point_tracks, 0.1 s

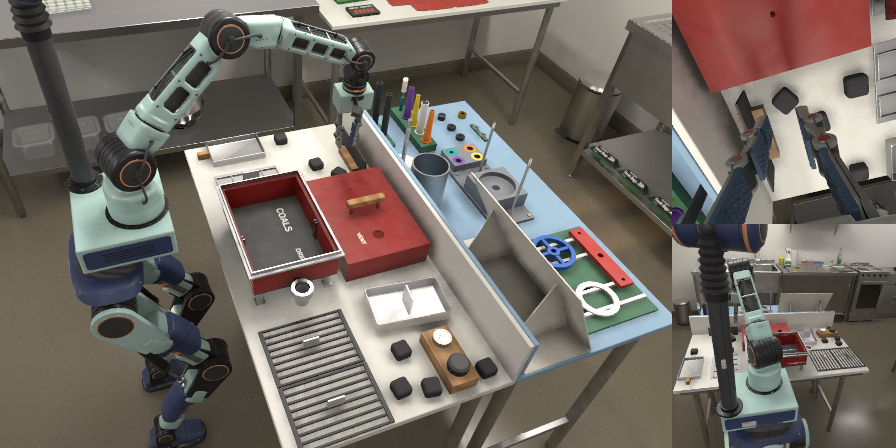R 29 -245 1635, -10 64 76, -93 20 -30, 30. Base. Camera 1940, 6 -71 -70
0: (350.2, 104.9, 1.543)
1: (353.0, 136.8, 1.642)
2: (336.9, 139.5, 1.627)
base: (0.000, 0.000, 0.000)

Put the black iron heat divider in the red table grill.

0: (354.2, 95.2, 1.589)
1: (356.9, 126.0, 1.690)
2: (341.2, 128.6, 1.676)
